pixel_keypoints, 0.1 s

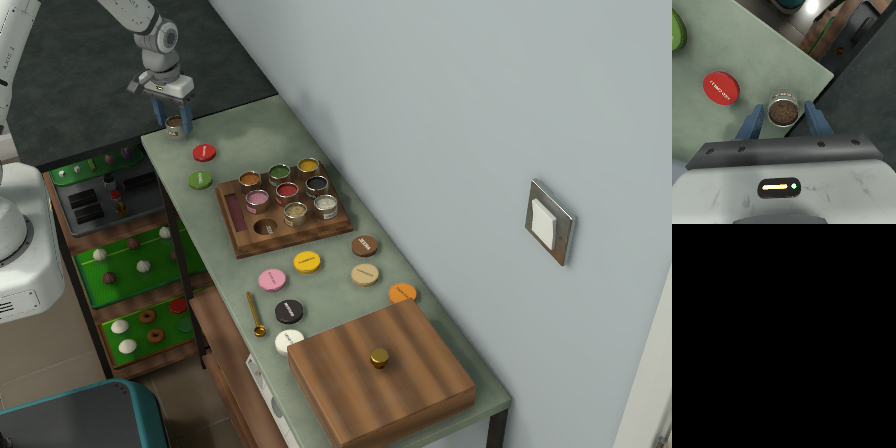R -354 -223 1935, 5 73 69, -89 -29 37, 58. Base. Camera 1186, -4 -73 -68

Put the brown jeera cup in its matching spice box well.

R330280500349352502330343497
